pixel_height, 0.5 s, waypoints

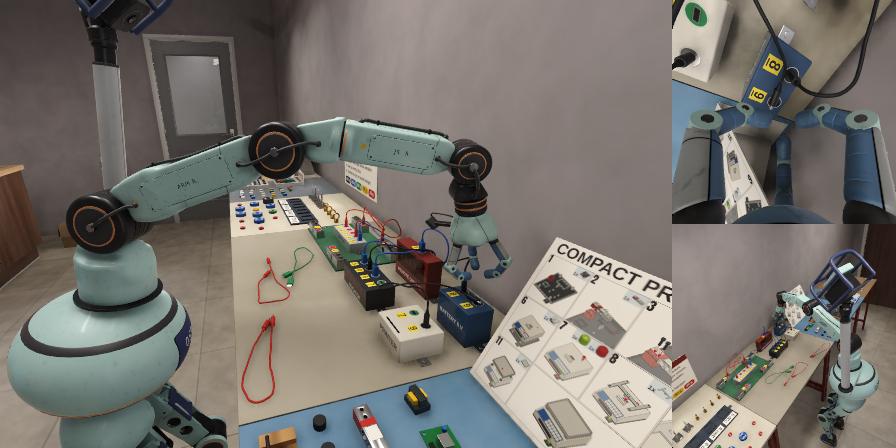R 296 350 666, 22 97 6, 93 -22 30, 29, tips 0 -23 132, 19 11 132, -20 11 133. Base. Camera 499, 0 33 94, 100 1 0

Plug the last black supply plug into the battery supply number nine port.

R475283127500507502501t500500500i500500500m500500500 B500500500
